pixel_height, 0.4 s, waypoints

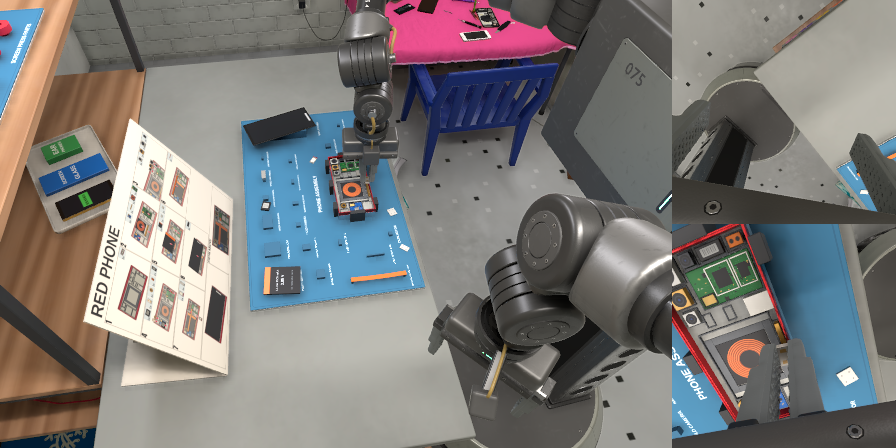R 72 776 711, 0 100 0, 100 0 3, 8. L 179 592 206, 0 100 0, -76 0 65, 110. Base. Camera 836, 0 80 60, 100 0 0

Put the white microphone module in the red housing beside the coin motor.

R355187061500402501497 L475373245 B500500500
